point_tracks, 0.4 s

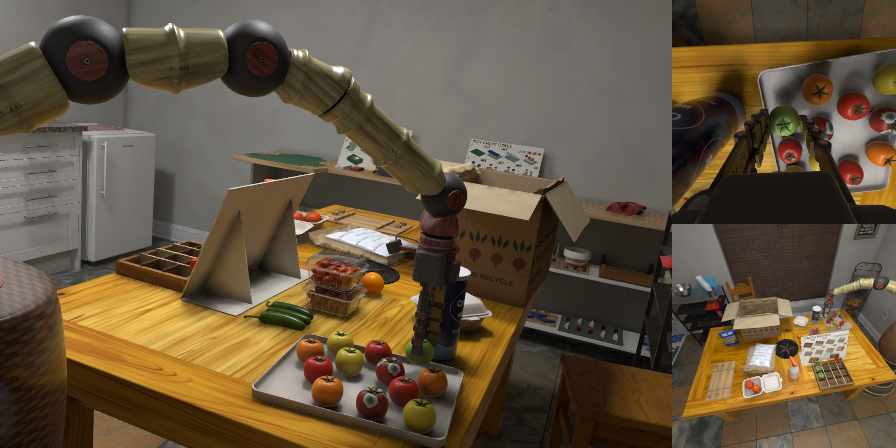R 163 218 1141, -11 97 22, -41 16 -90, 48. Base. Camera 1302, 11 -97 -22
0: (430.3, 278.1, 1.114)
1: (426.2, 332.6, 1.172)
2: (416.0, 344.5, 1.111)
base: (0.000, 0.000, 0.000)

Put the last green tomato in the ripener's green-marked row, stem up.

0: (416.1, 239.5, 1.080)
1: (412.1, 297.9, 1.135)
2: (401.6, 307.5, 1.079)
